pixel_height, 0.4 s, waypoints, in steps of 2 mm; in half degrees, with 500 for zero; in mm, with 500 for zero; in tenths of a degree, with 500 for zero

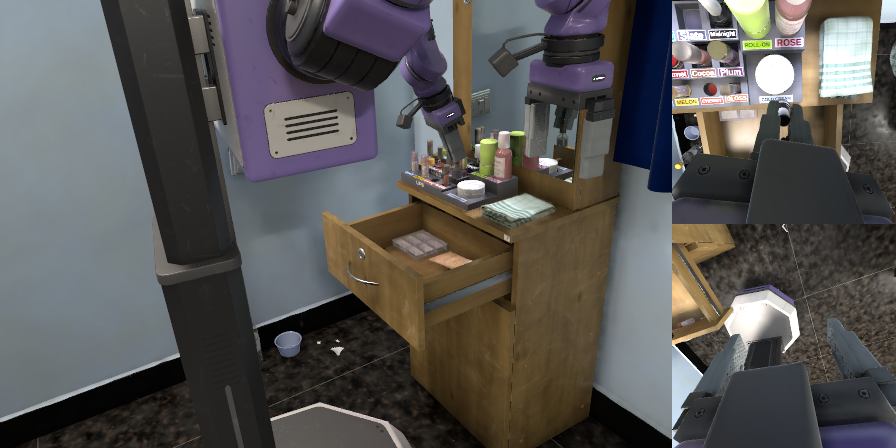R 276 240 677, 0 100 0, 33 0 -95, 94. L 231 373 1137, 33 94 9, 26 0 -97, 14. Base. Camera 1159, -4 41 91, 100 9 0

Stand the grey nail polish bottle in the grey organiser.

R561156460 L466125406501495500486 B500500500
